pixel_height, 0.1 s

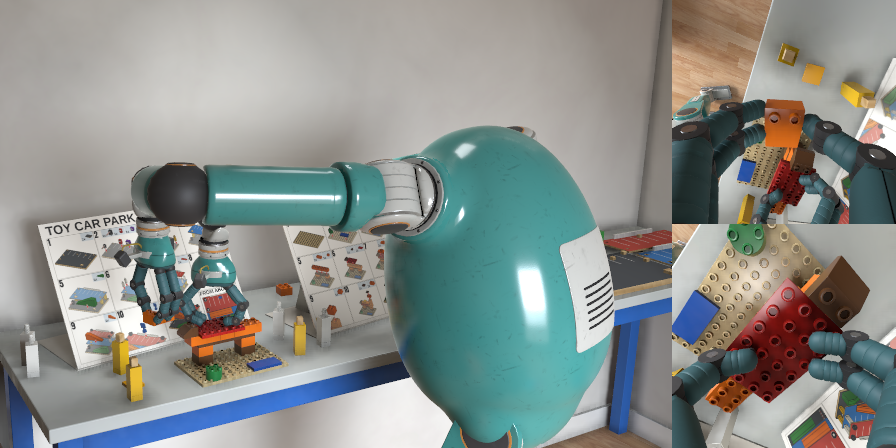R -230 636 1633, -1 100 -1, -99 -1 17, 38, tips 0 -29 128, 12 26 130, -12 26 129. L -317 556 1490, -1 100 0, -77 -1 64, 28, tips 0 23 146, 12 -22 147, -12 -22 146. Base. Camera 714, 1 25 97, 100 -3 0

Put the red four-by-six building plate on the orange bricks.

R213322085500500500503t500499500i500501500m500501500 L154310159500500500485t500494498i500505499m500504499 B500500500
